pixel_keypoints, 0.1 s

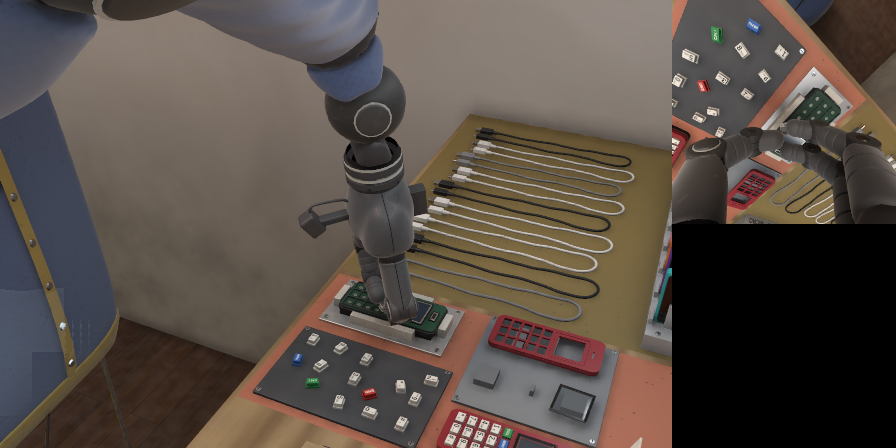R 66 91 880, 14 78 60, -18 -58 79, 0, tips 0 -12 159, 15 11 161, -15 7 160. Camera 573, 1 -86 -52

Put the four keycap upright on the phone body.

R547480525555597536545583532t500502499i500496498m500500500
